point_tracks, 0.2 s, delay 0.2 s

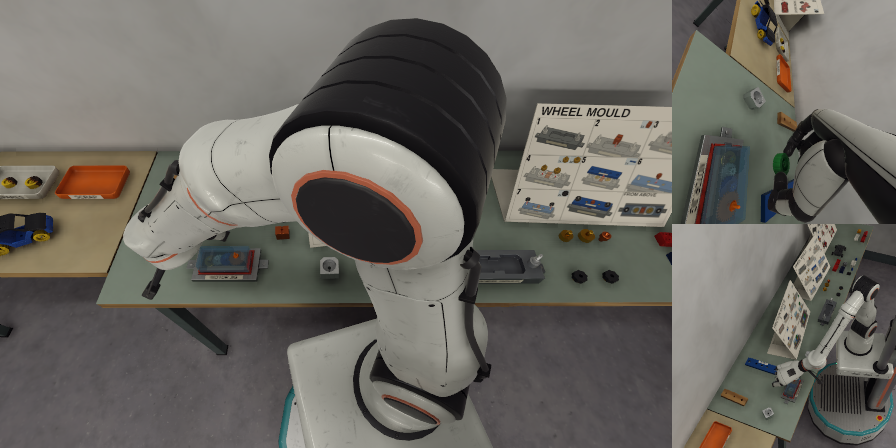R -289 -3 765, 29 13 95, -80 -52 32, 19, tips 24 38 155, 25 92 157, 9 64 89, -14 61 79, -31 59 72. Camera 1523, 0 -55 -83
0: (170.5, 213.5, 0.651)
1: (215.9, 226.0, 0.758)
2: (204.5, 217.4, 0.771)
3: (0.024, 0.038, 0.155)
4: (0.025, 0.092, 0.157)
5: (0.009, 0.064, 0.089)
6: (-0.014, 0.061, 0.079)
7: (-0.031, 0.059, 0.072)

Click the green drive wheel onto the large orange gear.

0: (194.9, 231.0, 0.649)
1: (236.7, 241.5, 0.755)
2: (230.4, 235.4, 0.764)
3: (0.025, 0.044, 0.153)
4: (0.026, 0.086, 0.154)
7: (-0.030, 0.059, 0.072)
